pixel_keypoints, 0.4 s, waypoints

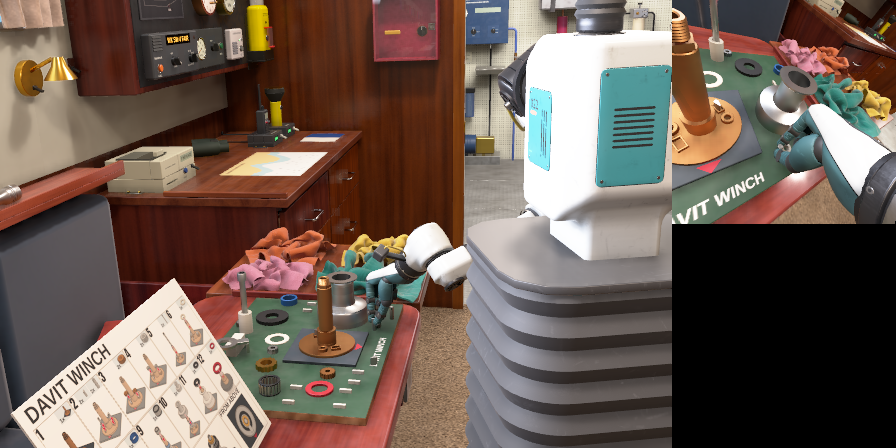R 81 200 1534, -19 96 19, -52 -27 81, 0, tips 15 35 124, 16 53 126, 7 43 69, -10 40 61, -21 40 55. Base. Camera 677, -4 -96 -28

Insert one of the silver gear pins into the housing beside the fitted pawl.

R548554499t503515495i503483494m500500496r500501497l500500498 B500500500
